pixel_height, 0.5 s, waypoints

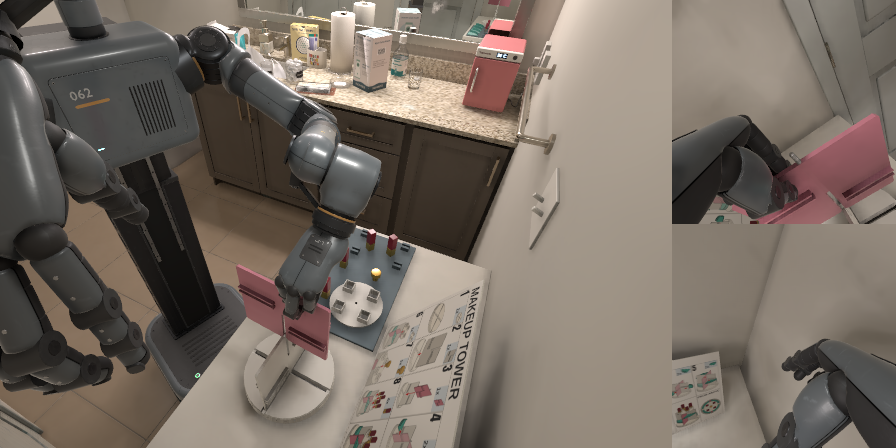R -141 191 153, 15 97 18, 24 14 -96, 96, tips 17 -13 122, 29 106 123, 6 107 125, -18 107 121. L -51 470 328, -11 99 0, 44 5 89, 0, tips 16 -37 123, 24 -52 125, 6 -53 124, -14 -43 56. Camera 769, 2 68 74, 100 -3 0

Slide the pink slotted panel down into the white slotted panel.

R121273578 L296324230501504499501t507463480i498524488m500514492r500500500
